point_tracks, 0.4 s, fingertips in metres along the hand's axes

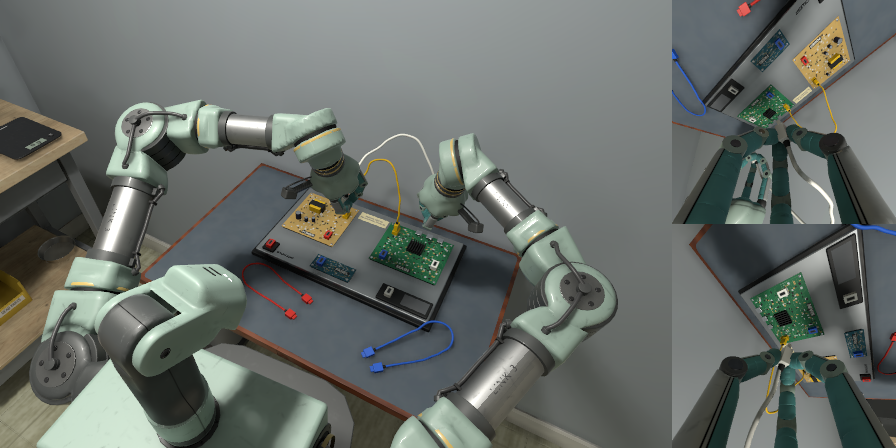R 210 -17 966, -1 38 92, -100 8 -5, 6, tips 0 -11 147, 6 9 146, -6 9 146. L 20 -53 900, 22 35 91, -77 -51 38, 6, tips 0 11 148, 7 -9 146, -6 -9 145. Base. Camera 1744, 1 -71 -71
0: (444.7, 190.6, 0.855)
1: (437.1, 214.9, 0.966)
2: (425.5, 215.9, 0.965)
3 thumb: (0.000, -0.011, 0.147)
4 index: (0.006, 0.009, 0.146)
5 middle: (-0.006, 0.009, 0.146)
10: (331.6, 169.7, 0.791)
11: (340.1, 193.8, 0.905)
12: (350.1, 199.9, 0.895)
13 thumb: (0.000, 0.011, 0.148)
14 index: (0.007, -0.009, 0.146)
15 middle: (-0.006, -0.009, 0.145)
base: (0.000, 0.000, 0.000)

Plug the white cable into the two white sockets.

0: (434.2, 214.6, 0.908)
1: (446.1, 234.9, 1.011)
2: (425.5, 229.2, 1.026)
3 thumb: (0.000, 0.026, 0.116)
4 index: (-0.008, -0.019, 0.128)
5 middle: (0.007, -0.019, 0.129)
10: (336.8, 204.8, 0.845)
11: (337.1, 217.7, 0.965)
12: (357.6, 225.7, 0.951)
13 thumb: (0.000, -0.027, 0.116)
14 index: (-0.006, 0.019, 0.128)
15 middle: (0.008, 0.019, 0.127)
